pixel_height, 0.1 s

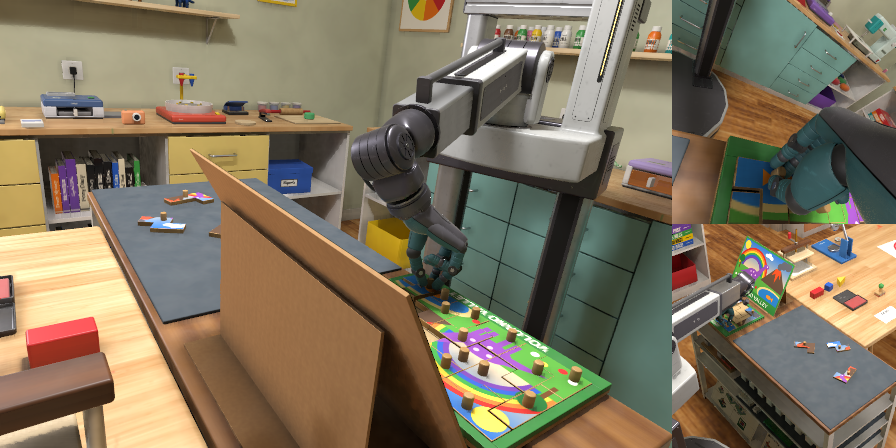R 180 327 676, -2 100 2, 99 2 14, 5, tips 15 38 122, 23 57 122, 6 57 123, -8 29 72, -17 31 64. Base. Camera 360, 3 34 94, 100 -9 0

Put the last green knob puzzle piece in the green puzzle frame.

R429279032500500500495t500504499i500499500m500498499r500500499l501500500 B500500500
